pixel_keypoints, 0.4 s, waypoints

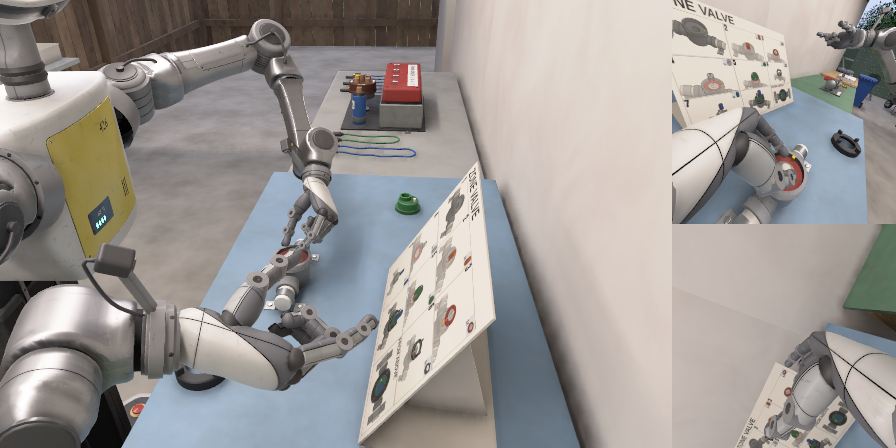R -8 67 490, 64 -43 63, 71 64 -29, 60, tips 10 -2 134, 16 101 136, 6 47 80, -11 43 72. L -86 40 994, -54 84 -8, -68 -39 62, 11, tips 15 -32 134, 16 -70 136, 7 -48 68, -11 -47 61. Base. Camera 637, -2 -85 -52

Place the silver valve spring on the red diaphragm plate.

R508794542538657565583701583t503516500i500482500m500500500r500500500 L487390545455461534468468535t500501501i500499500m500501508r500503509 B500500500
